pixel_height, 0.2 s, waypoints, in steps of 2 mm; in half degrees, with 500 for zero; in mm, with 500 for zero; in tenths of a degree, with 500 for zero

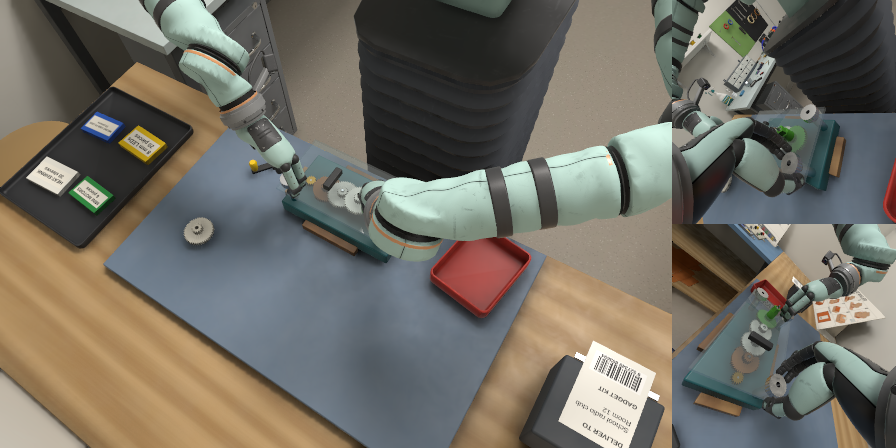R -138 639 454, -1 100 2, 61 2 -79, 31, tips 13 17 104, 18 61 106, 3 61 105. L 5 638 362, 0 100 0, 40 0 -92, 30, tips 12 -18 104, 18 -60 106, 3 -60 105. Base. Camera 1558, -8 86 50, 100 10 0

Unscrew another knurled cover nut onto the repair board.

R287176460499547499501t500500500i500501500m500501501 L382223460499548499499t500500500i500499500m500500500 B500500500
